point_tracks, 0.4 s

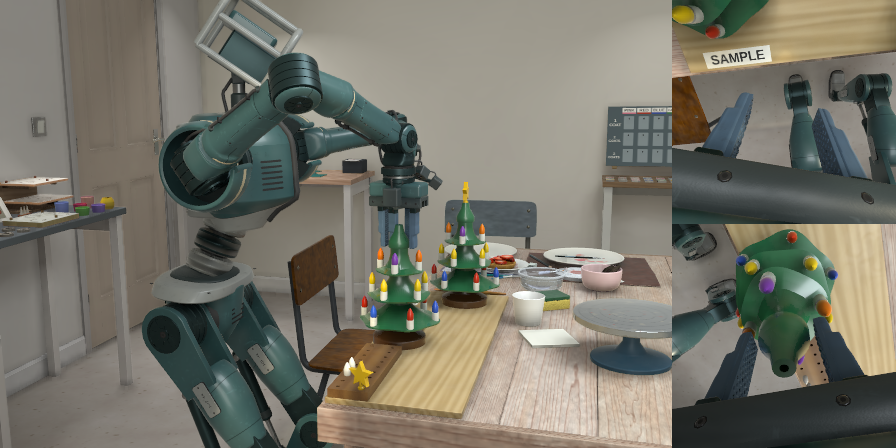R 128 35 1553, 2 98 18, 89 6 -45, 52. L 156 30 1811, 1 98 18, -62 15 -77, 55. Base. Camera 535, -2 -98 -18
0: (397.5, 181.7, 1.532)
1: (381.7, 238.9, 1.569)
2: (414.5, 241.5, 1.537)
10: (400.7, 185.3, 1.790)
11: (391.7, 238.0, 1.782)
12: (409.1, 233.0, 1.840)
base: (0.000, 0.000, 0.000)

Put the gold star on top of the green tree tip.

0: (397.6, 172.7, 1.527)
1: (381.7, 230.4, 1.565)
2: (414.7, 232.8, 1.532)
10: (400.7, 185.4, 1.790)
11: (391.7, 238.1, 1.782)
12: (409.1, 233.1, 1.840)
